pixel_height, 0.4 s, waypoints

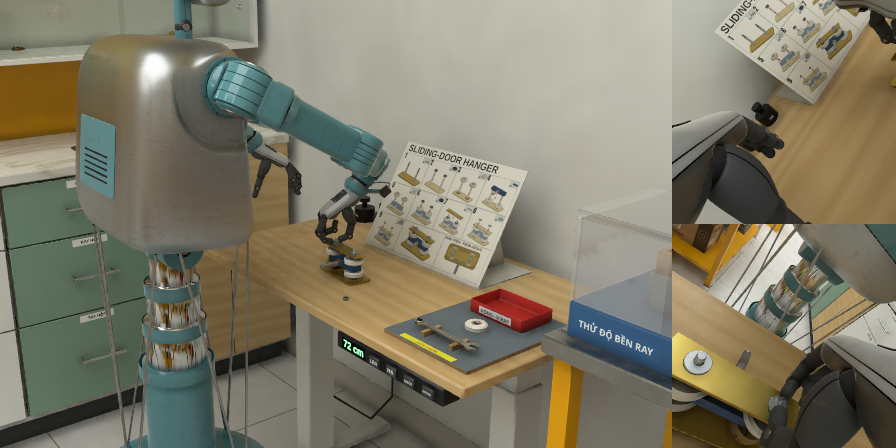R -2 682 1966, 0 100 0, -95 0 -32, 4, tips 19 33 106, 18 60 108, 7 44 66. L -160 606 2174, 0 100 0, -96 0 -29, 96, tips 15 12 123, 21 -106 124, 4 -106 125. Base. Camera 749, 0 31 95, 100 0 0

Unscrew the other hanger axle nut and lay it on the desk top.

R333243068499442500496t499502499i501497498m500500500 L275191143500500500500 B500500500
